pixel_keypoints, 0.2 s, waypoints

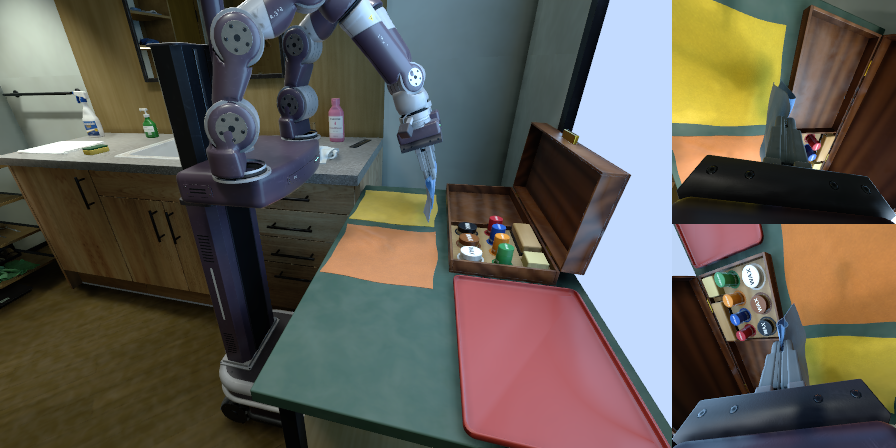R 230 -122 782, 35 88 33, -89 20 40, 3. L 273 -193 924, 33 88 34, 90 -18 -39, 2. Base. Camera 431, -4 -89 -45

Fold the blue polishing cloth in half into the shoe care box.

R588348547606414543595418546 L590335539603392539598394535 B500500500
